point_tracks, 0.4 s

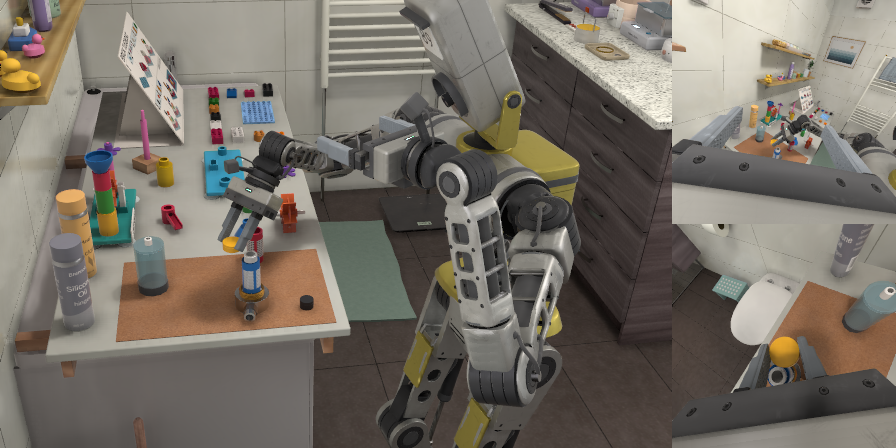R -210 34 1595, -43 90 -5, -77 -34 53, 38. L 30 -130 1144, -65 -34 68, 76 -32 57, 110. Base. Camera 1015, 2 -86 -51
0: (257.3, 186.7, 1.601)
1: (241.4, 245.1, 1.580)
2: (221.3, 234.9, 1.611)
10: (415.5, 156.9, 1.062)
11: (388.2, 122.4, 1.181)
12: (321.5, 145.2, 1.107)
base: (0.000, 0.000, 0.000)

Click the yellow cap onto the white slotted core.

0: (272.8, 187.5, 1.617)
1: (258.3, 245.0, 1.597)
2: (240.3, 237.4, 1.620)
10: (415.4, 156.6, 1.062)
11: (387.9, 122.2, 1.181)
12: (321.3, 145.0, 1.107)
